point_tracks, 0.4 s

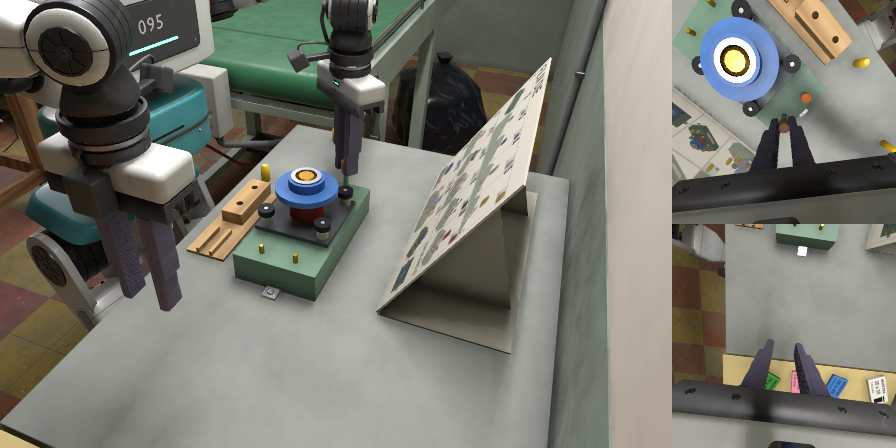R -191 67 548, -2 79 61, 92 25 -30, 35. L 18 -103 915, -2 79 61, -51 -53 68, 16. Base. Camera 577, 2 -79 -61
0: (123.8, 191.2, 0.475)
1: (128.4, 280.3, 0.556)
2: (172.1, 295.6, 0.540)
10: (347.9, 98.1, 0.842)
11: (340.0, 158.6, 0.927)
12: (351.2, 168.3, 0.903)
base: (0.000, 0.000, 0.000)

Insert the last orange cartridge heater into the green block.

0: (123.8, 191.2, 0.475)
1: (128.4, 280.2, 0.556)
2: (172.0, 295.5, 0.540)
10: (347.6, 110.2, 0.855)
11: (342.2, 170.9, 0.935)
12: (348.4, 176.4, 0.921)
